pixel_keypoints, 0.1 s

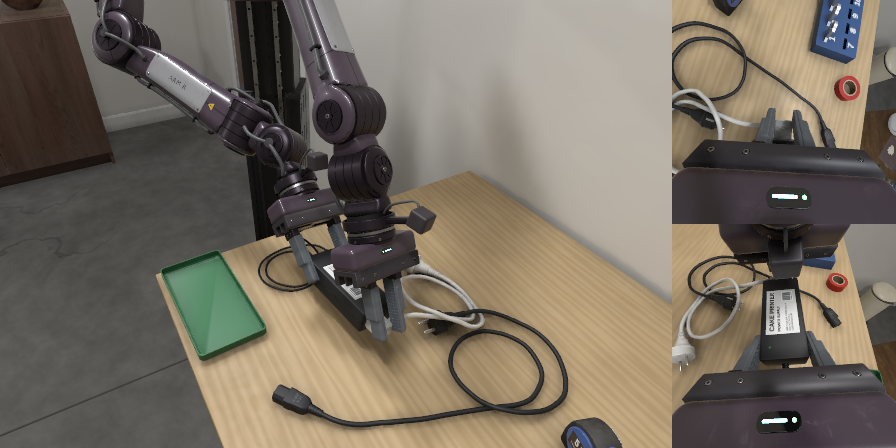R -10 68 742, 38 91 -15, -78 22 -59, 60. L 70 137 645, 19 97 13, -78 23 -58, 24. Camera 606, 1 -79 -61

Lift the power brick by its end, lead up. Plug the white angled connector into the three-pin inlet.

R468463488514559482478579489 L528518513536648532547641510
